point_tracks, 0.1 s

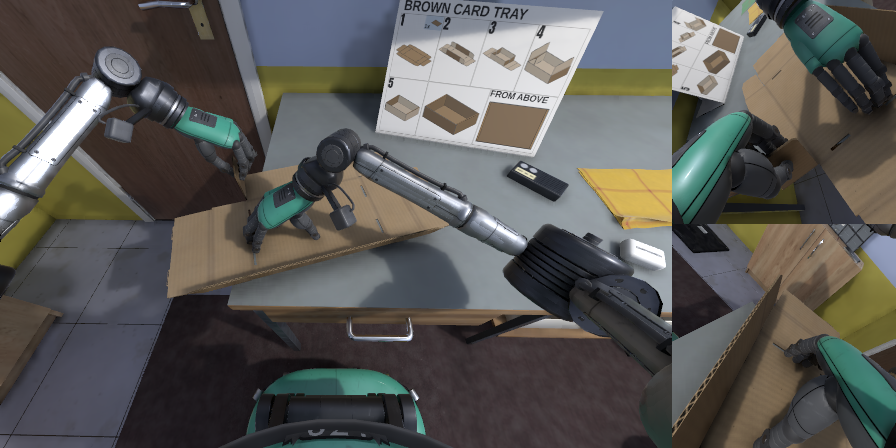R -100 33 489, -4 57 82, -97 17 -16, 96, tips 15 -14 122, 21 106 124, 4 106 125, -13 107 121, -28 104 102. L -214 -108 518, 0 56 83, -99 11 -7, 0, tips 15 -46 120, 23 -60 126, 4 -58 125, -13 -56 121, -28 -88 110. Base. Head 0 44. Camera 1217, 0 -56 -83
0: (275.0, 201.1, 0.391)
1: (313.5, 234.7, 0.499)
2: (254.8, 245.1, 0.480)
3: (0.015, -0.014, 0.122)
4: (0.021, 0.106, 0.124)
5: (0.004, 0.106, 0.125)
6: (-0.013, 0.107, 0.121)
7: (-0.028, 0.104, 0.102)
10: (209.6, 120.2, 0.419)
11: (228.7, 172.2, 0.518)
12: (238.4, 171.4, 0.519)
13: (0.015, -0.046, 0.120)
14: (0.023, -0.060, 0.126)
15: (0.004, -0.058, 0.125)
16: (-0.013, -0.056, 0.121)
17: (-0.028, -0.088, 0.110)
base: (0.000, 0.000, 0.000)
head: (0.001, 0.767)

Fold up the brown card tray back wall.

0: (276.2, 202.9, 0.396)
1: (314.0, 236.0, 0.504)
2: (255.9, 246.2, 0.485)
3: (0.015, -0.013, 0.123)
4: (0.022, 0.106, 0.124)
6: (-0.013, 0.106, 0.121)
7: (-0.028, 0.104, 0.103)
10: (208.9, 121.3, 0.421)
11: (228.1, 173.0, 0.519)
12: (237.7, 171.9, 0.521)
13: (0.015, -0.045, 0.120)
14: (0.023, -0.061, 0.126)
15: (0.004, -0.059, 0.125)
16: (-0.013, -0.057, 0.121)
